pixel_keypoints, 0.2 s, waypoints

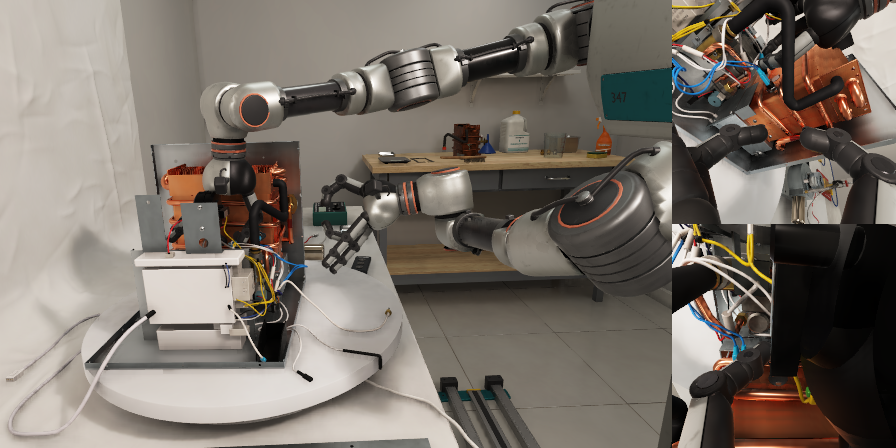R -192 24 817, -4 95 30, -99 0 -14, 16, tips 0 -19 145, 23 99 132, 0 15 145, -23 103 129. L -27 -19 830, -96 17 23, -8 -93 36, 27, tips 0 23 129, 23 -102 130, 0 -22 131, -23 -102 129. Base. Camera 475, -3 -97 -26

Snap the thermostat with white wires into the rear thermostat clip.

R393423500407519501383519500t500500500i500505494m500507503r500500500 L547467500483465501486504499t500500500i500501500m500500500r500500500 B500500500
